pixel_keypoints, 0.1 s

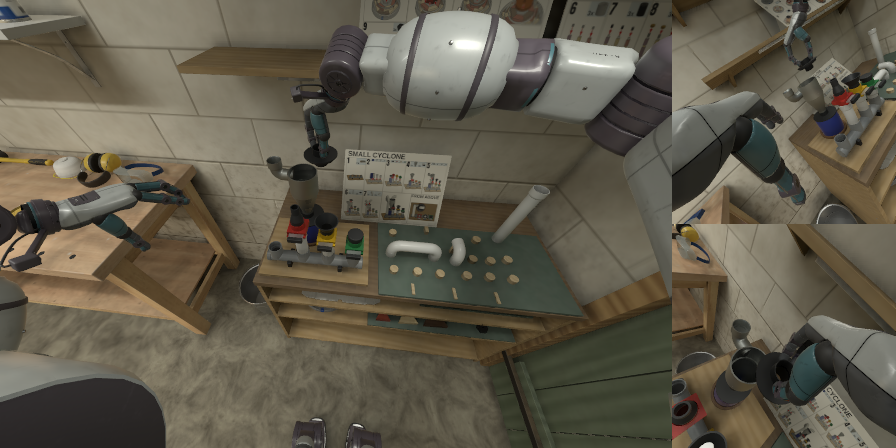R -47 -220 640, 0 66 75, -39 -69 61, 38, tips 21 30 153, 30 88 155, 5 88 154. L -435 -6 561, 24 35 91, -54 83 -17, 119, tips 21 14 152, 30 -130 154, 6 -130 154. Base. Camera 754, 0 -66 -75

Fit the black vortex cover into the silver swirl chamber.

R461315494469389503464377489t503529491i499479495m501492498 L271463500308530501345462500 B500500500
